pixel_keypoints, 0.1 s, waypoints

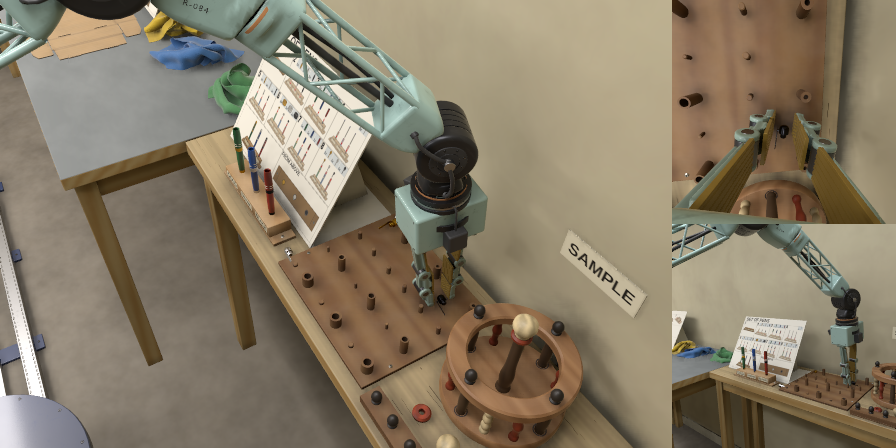R 182 115 1074, 11 67 73, 93 -32 16, 28. Camera 869, 0 -71 -71

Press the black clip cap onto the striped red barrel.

R601529500595597502605591498
